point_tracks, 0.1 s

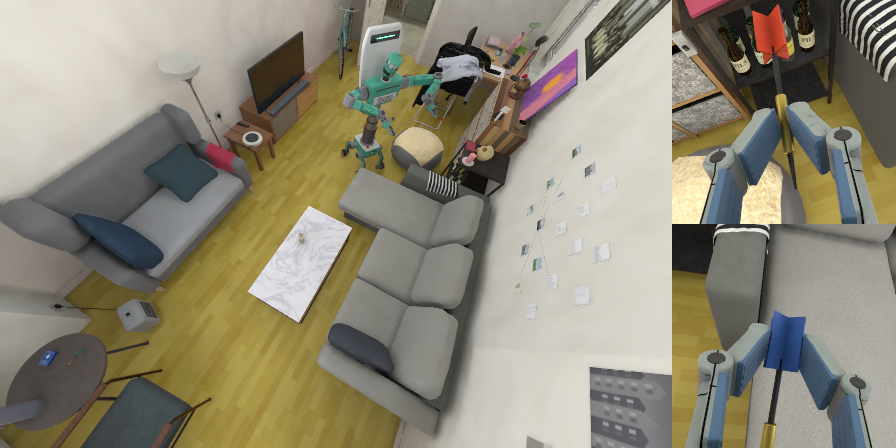R 560 -899 2221, 62 69 38, -55 73 -42, 20. L 1063 -1154 2398, 58 74 33, -63 67 -40, 8. Base. Camera 2538, 8 -45 -89
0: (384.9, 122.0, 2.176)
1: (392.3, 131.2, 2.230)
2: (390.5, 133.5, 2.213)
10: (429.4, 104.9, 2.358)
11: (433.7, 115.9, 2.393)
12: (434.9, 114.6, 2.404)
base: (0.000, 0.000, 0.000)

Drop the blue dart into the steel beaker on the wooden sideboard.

0: (385.1, 121.9, 2.176)
1: (392.0, 131.7, 2.226)
2: (391.1, 132.8, 2.217)
10: (429.5, 104.9, 2.359)
11: (434.0, 115.7, 2.395)
12: (434.8, 114.8, 2.403)
base: (0.049, 0.025, 0.026)
